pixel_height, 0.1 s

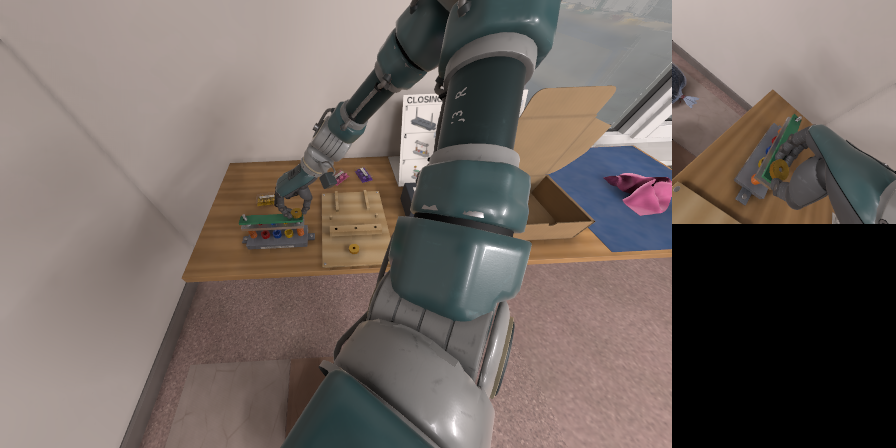R -116 448 415, -1 100 0, -99 -1 -11, 22, tips 15 28 124, 24 66 125, 7 65 125, -10 43 56, -22 42 51. Base. Head -54 50. Camera 570, -1 77 63, 100 2 0

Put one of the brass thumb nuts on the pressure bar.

R296210121500540500485t502514496i498492498m499493498r500500500l501499501 B500500500
